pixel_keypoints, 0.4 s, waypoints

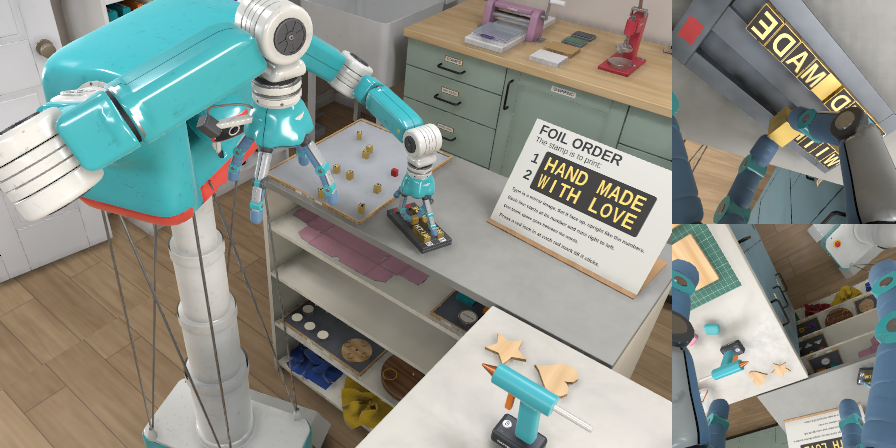R -73 -52 836, -1 79 61, 37 -56 74, 126, tips 0 -73 123, 72 0 123, 0 72 123, -72 0 123. L 197 -22 1571, -1 80 60, 90 -26 36, 15, tips 0 13 123, 89 0 114, 0 -15 123, -89 0 115. Base. Camera 990, 1 -79 -61

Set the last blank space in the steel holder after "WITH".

R441318500420485499467401500r500500500 L581434505580492503573494507t500498499i501500499m500504499r498500498 B500500500
